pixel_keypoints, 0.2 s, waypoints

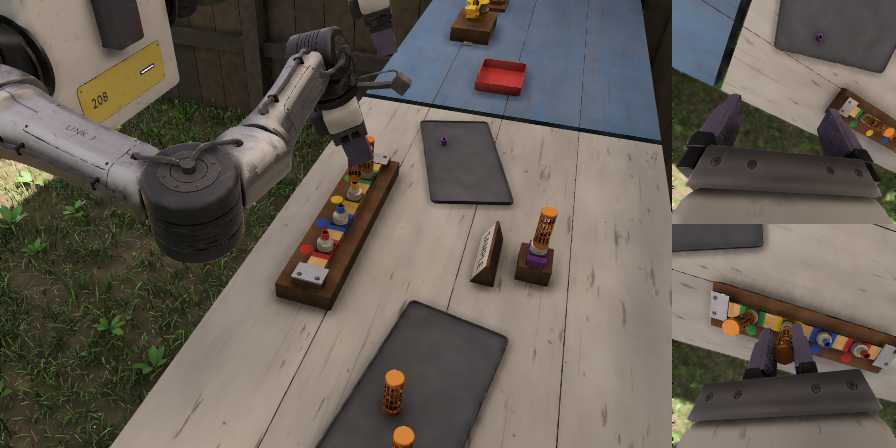R 37 -119 926, 36 70 62, 11 62 -77, 21. L 97 -366 1120, 31 74 60, -2 63 -77, 94. Camera 628, 0 -78 -63

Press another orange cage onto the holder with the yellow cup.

R495299502521384498523399506 L531137500
